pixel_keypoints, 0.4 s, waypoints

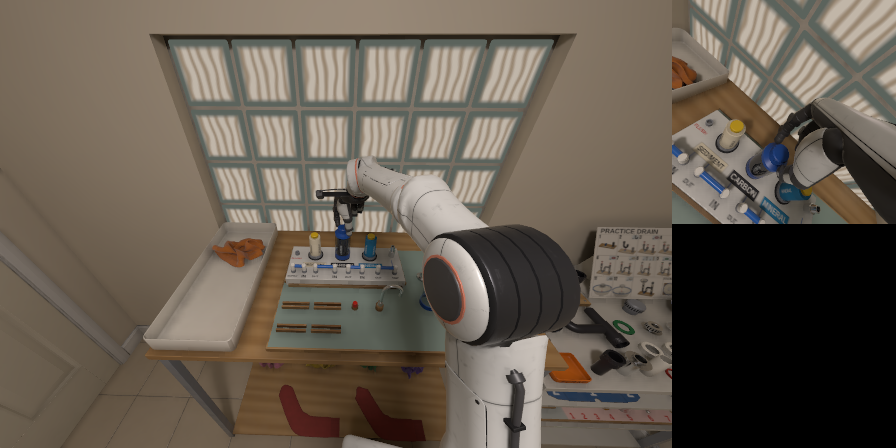R 27 10 847, -1 81 59, -15 -58 80, 18, tips 7 39 176, 37 95 178, 9 63 99, -14 58 89, -31 57 79. Base. Camera 697, 0 -81 -58

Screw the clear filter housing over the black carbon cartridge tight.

R507459500507506509506500491t498516500i503485498m500500500r500500500l501501499 B500500500
